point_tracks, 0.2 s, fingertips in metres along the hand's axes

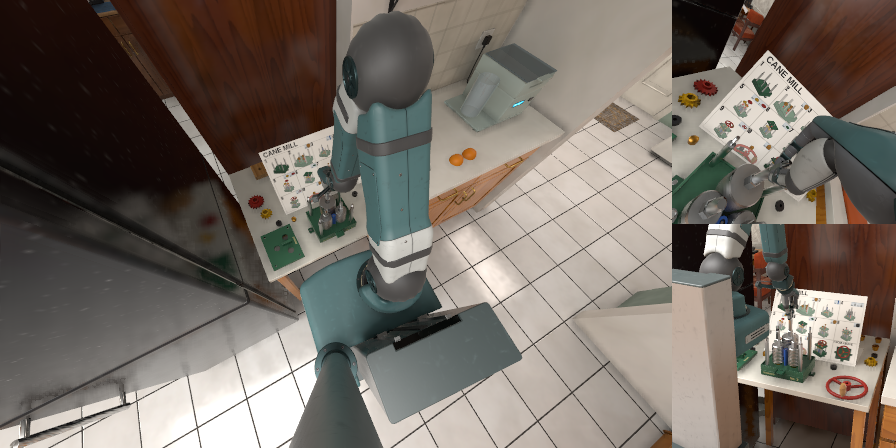R -35 -132 839, 1 40 92, -39 -85 37, 0, tips 16 35 124, 16 55 125, 6 45 63. Base. Camera 929, 0 -44 -90
0: (323.8, 168.0, 0.729)
1: (326.7, 190.0, 0.835)
2: (324.7, 185.8, 0.843)
3 thumb: (0.016, 0.035, 0.124)
4 index: (0.016, 0.055, 0.125)
5 middle: (0.006, 0.045, 0.063)
base: (0.000, 0.000, 0.000)

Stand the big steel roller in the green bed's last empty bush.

0: (324.1, 168.4, 0.731)
1: (327.0, 190.3, 0.837)
2: (325.0, 186.1, 0.844)
3 thumb: (0.019, 0.064, 0.111)
4 index: (0.022, 0.028, 0.111)
base: (0.000, 0.000, -0.001)
